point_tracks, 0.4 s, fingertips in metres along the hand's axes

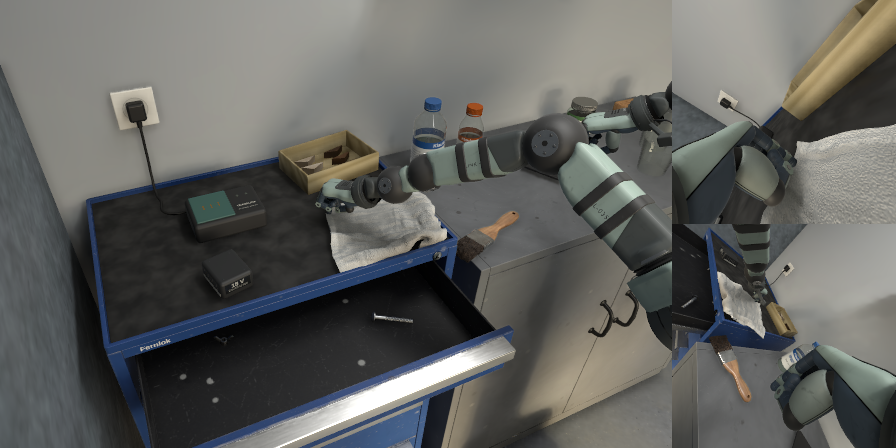R 480 -128 1023, -16 73 67, -86 -43 27, 0, tips 18 37 68, 15 40 105, 5 36 62, -8 34 56. L -14 -27 1135, -31 62 72, 79 59 -17, 0, tips 18 -37 67, 14 -41 105, 5 -36 62, -8 -34 56. Camera 806, 0 -79 -61
0: (613.5, 103.0, 0.943)
1: (587.0, 159.3, 1.021)
2: (576.8, 155.2, 1.026)
3 thumb: (0.018, 0.037, 0.068)
4 index: (0.015, 0.040, 0.105)
5 middle: (0.005, 0.036, 0.062)
6 ring: (-0.008, 0.034, 0.056)
10: (347.0, 171.8, 1.049)
11: (332.3, 213.0, 1.133)
12: (325.1, 207.6, 1.136)
13 thumb: (0.018, -0.037, 0.067)
14 index: (0.014, -0.041, 0.105)
15 middle: (0.005, -0.036, 0.062)
16 ring: (-0.008, -0.034, 0.056)

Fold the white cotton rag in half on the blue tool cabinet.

0: (613.0, 103.0, 0.944)
1: (586.6, 159.3, 1.021)
2: (576.4, 155.2, 1.026)
3 thumb: (0.018, 0.038, 0.067)
5 middle: (0.005, 0.037, 0.063)
10: (329.9, 174.1, 1.055)
11: (313.3, 212.8, 1.141)
12: (306.2, 207.0, 1.143)
13 thumb: (0.018, -0.038, 0.067)
14 index: (0.014, -0.043, 0.106)
15 middle: (0.006, -0.036, 0.062)
